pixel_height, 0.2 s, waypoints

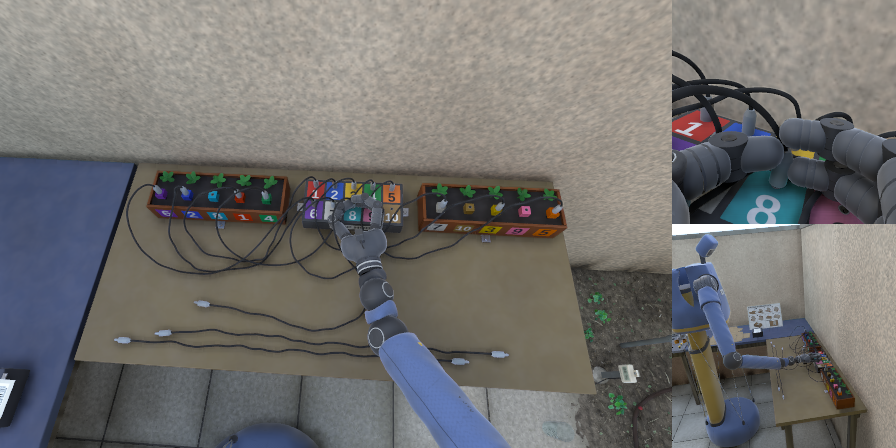R 34 846 444, -18 9 98, 97 -14 20, 0, tips 0 -12 159, 15 6 159, -15 13 161. Base. Camera 927, -1 91 41, 100 1 0

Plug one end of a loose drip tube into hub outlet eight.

R352202067500500500500t500514491i500492495m500484492 B500500500
